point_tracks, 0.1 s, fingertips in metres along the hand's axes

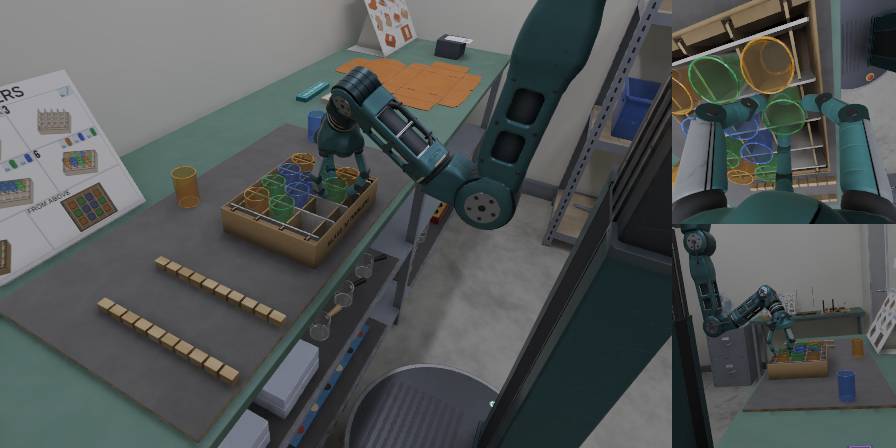R -1 -80 894, -6 76 65, 28 63 -72, 47, tips 0 -32 152, 28 16 153, -27 16 152. Base. Camera 569, 5 -79 -61
0: (338.4, 132.7, 0.816)
1: (329.9, 175.5, 0.918)
2: (339.0, 194.1, 0.869)
3 thumb: (0.000, -0.032, 0.152)
4 index: (0.028, 0.016, 0.153)
5 middle: (-0.027, 0.016, 0.152)
base: (0.000, 0.000, 0.000)

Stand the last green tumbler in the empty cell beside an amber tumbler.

0: (338.8, 122.0, 0.806)
1: (330.1, 166.5, 0.908)
2: (339.4, 184.8, 0.859)
3 thumb: (0.000, -0.034, 0.152)
4 index: (0.029, 0.017, 0.153)
5 middle: (-0.029, 0.017, 0.152)
